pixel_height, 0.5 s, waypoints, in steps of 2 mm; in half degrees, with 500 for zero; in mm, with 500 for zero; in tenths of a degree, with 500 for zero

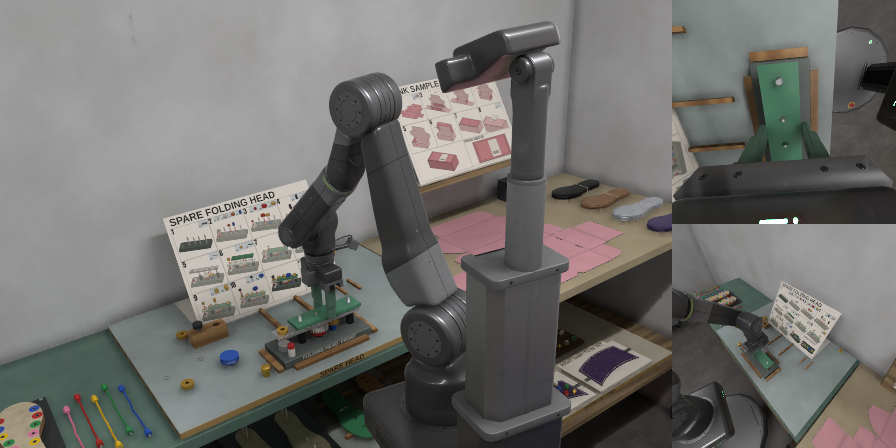R -81 795 1364, 0 100 0, 55 0 -84, 47. Base. Camera 1699, -3 39 92, 100 7 0

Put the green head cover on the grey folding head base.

R324309449500500500515 B500500500
